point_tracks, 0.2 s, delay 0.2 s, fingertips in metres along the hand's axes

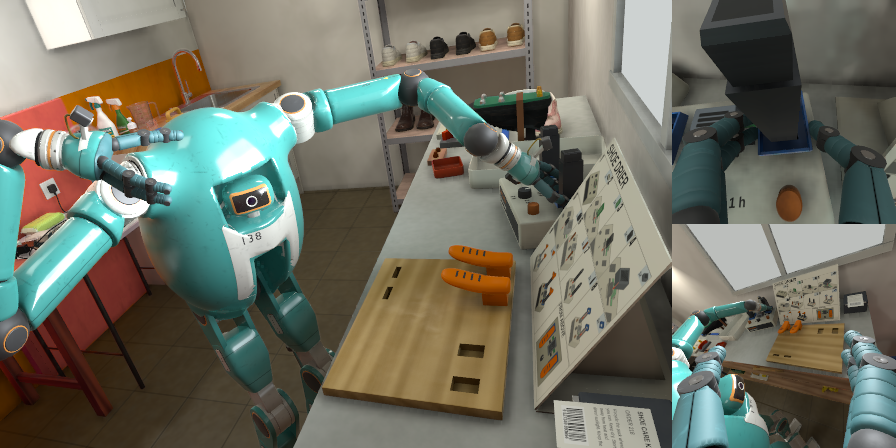R -265 -97 769, 97 9 23, 10 71 -70, 126, tips 0 -75 146, 12 74 147, -12 74 147. L 518 -69 1104, 86 50 15, -20 58 -79, 52, tips 0 35 146, 12 -32 146, -12 -35 147. Base. Camera 644, -20 -88 -44
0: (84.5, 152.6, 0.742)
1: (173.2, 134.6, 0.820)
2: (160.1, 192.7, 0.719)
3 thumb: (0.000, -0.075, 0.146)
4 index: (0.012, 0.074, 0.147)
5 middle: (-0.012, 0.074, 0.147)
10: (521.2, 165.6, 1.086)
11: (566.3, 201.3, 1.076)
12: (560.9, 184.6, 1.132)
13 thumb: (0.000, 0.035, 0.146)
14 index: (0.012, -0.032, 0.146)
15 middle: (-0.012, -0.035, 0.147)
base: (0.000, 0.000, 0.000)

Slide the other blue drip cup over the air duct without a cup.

0: (84.5, 152.4, 0.742)
1: (173.2, 134.5, 0.820)
2: (160.2, 192.5, 0.719)
10: (521.5, 173.1, 1.094)
11: (565.7, 206.7, 1.090)
12: (561.5, 193.4, 1.134)
13 thumb: (0.000, 0.033, 0.145)
15 middle: (-0.012, -0.031, 0.147)
